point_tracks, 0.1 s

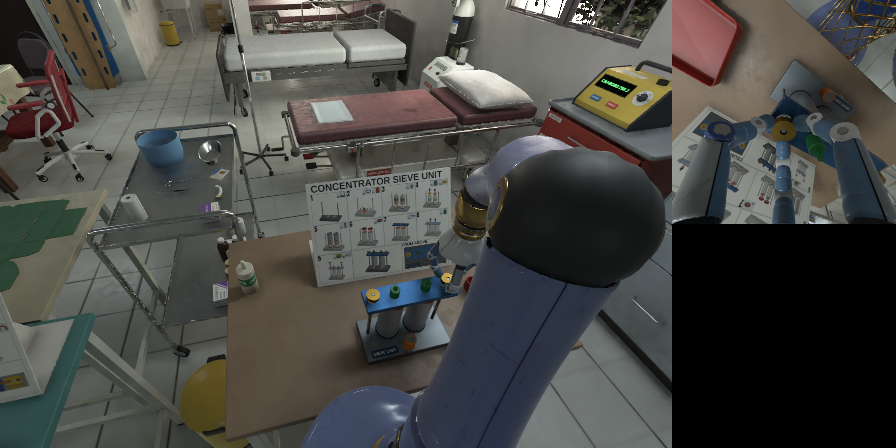R 251 121 693, 0 73 69, -95 21 -23, 24, tips 0 -20 146, 17 11 145, -18 9 146. Base. Camera 761, 0 -73 -69
0: (462.7, 239.9, 0.611)
1: (455.9, 274.5, 0.698)
2: (438.7, 279.4, 0.688)
3: (0.000, -0.020, 0.146)
4: (0.017, 0.011, 0.145)
5: (-0.018, 0.009, 0.146)
base: (0.000, 0.000, 0.000)

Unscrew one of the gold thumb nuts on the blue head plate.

0: (462.8, 239.8, 0.610)
1: (456.1, 274.2, 0.698)
2: (438.8, 279.7, 0.687)
3: (0.000, -0.021, 0.146)
4: (0.017, 0.012, 0.145)
5: (-0.019, 0.010, 0.146)
